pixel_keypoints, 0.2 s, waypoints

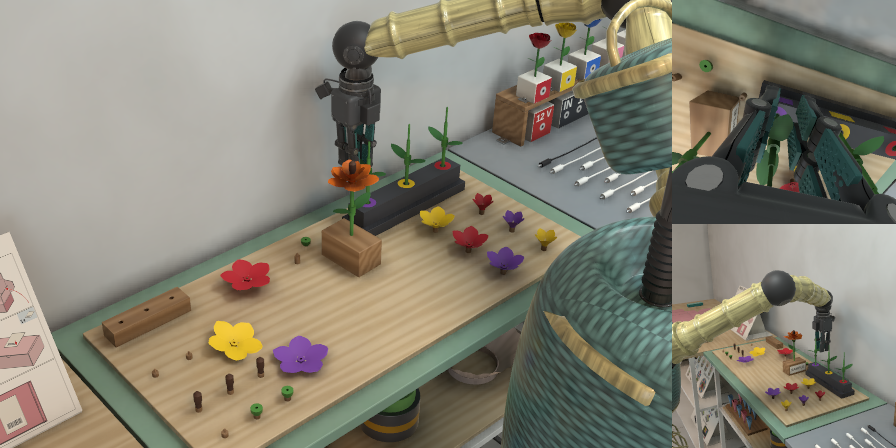R 37 -127 1898, 0 83 56, 75 -37 54, 20. Base. Camera 1126, 0 -82 -57

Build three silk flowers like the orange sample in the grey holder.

R519324503512412504525403502 B500500500
